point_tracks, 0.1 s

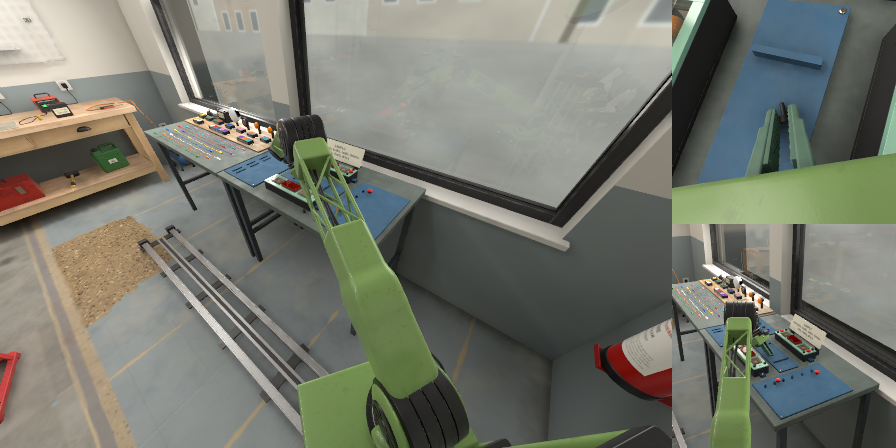R -115 -209 1188, 64 63 45, -14 66 -73, 12. Base. Head -16 42. Camera 1474, 0 -74 -67
0: (297.2, 166.8, 1.134)
1: (314.0, 181.9, 1.200)
2: (312.7, 185.2, 1.176)
base: (0.000, 0.000, 0.000)
head: (-0.279, 0.735)

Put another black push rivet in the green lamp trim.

0: (297.0, 164.8, 1.127)
1: (313.6, 180.6, 1.189)
2: (312.7, 182.9, 1.172)
